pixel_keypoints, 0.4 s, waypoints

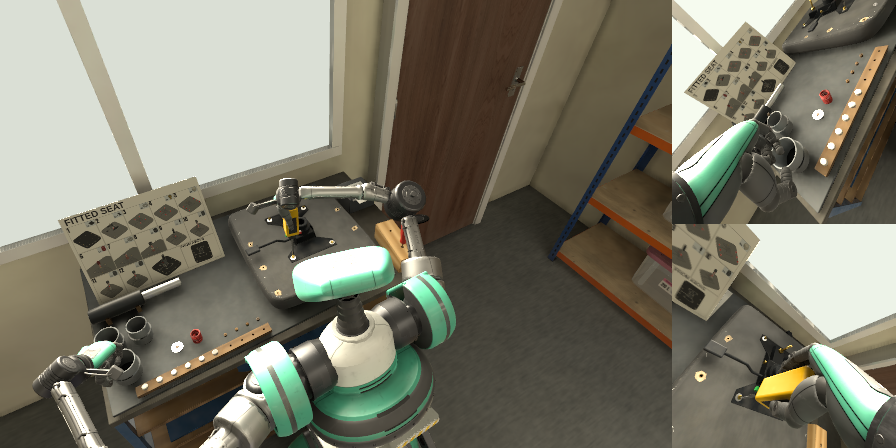R -148 -11 1272, 12 68 73, -36 -65 67, 36, tips 14 21 124, 22 71 126, 5 71 126, -12 71 122, -28 86 110. L -554 371 1041, -3 71 71, 3 71 -71, 10, tips 17 -29 106, 18 -65 107, 6 -43 74, -10 -40 66, -21 -39 59. Base. Camera 1914, 2 -71 -71

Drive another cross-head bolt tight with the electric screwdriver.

R443453497453500503450488495t501541483i499476492m499488495r501492498l500500500 L263682499278728497283707502t501501500i501501501m500500499r500500499l499500500 B500500500
